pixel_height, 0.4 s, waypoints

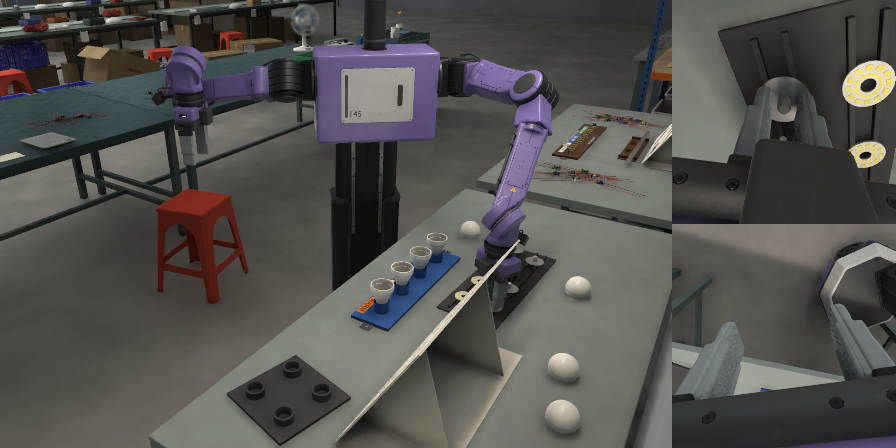R -344 443 1320, 0 100 0, 16 0 99, 75. L 360 735 1116, 0 100 0, -48 0 88, 23. Base. Camera 770, 0 43 90, 100 1 0

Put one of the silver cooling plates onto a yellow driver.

R195153327 L492300032500500500500 B500500500
